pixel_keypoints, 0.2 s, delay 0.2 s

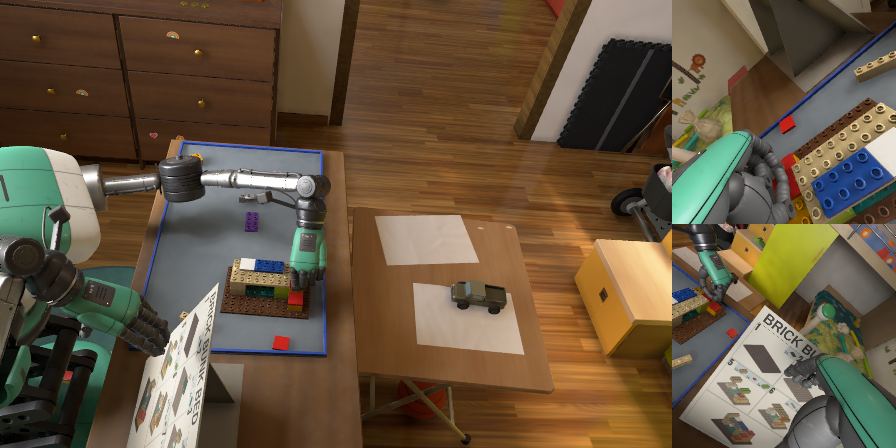R -331 171 892, -11 70 71, 99 6 10, 96, tips 15 -12 123, 21 106 124, 4 106 125, -13 107 122, -28 104 102. L -84 131 1256, -11 71 70, 2 -70 71, 0, tips 17 -40 105, 20 -50 106, 6 -44 70, -10 -40 62, -21 -39 56. Base. Camera 1821, 11 -70 -71

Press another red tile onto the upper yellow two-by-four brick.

R278590501253659501329663501 L467531498462580499462590499t501501501i499497500m500501501r500500501l500499501 B500500500
